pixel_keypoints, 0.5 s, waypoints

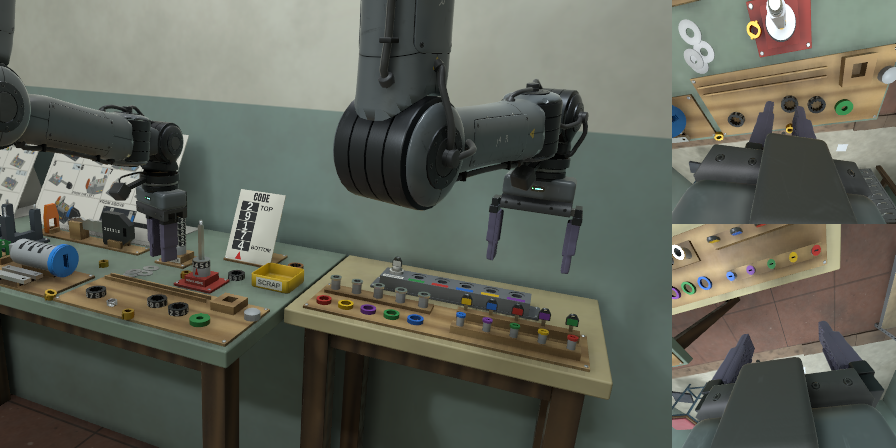R 286 49 798, -5 96 27, 90 16 -40, 94. L -326 52 1011, -5 96 28, 75 22 -63, 29. Base. Camera 1244, 5 -96 -27

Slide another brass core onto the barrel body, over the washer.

R702429500651537500730558500 L290488421303593425286582423 B500500500
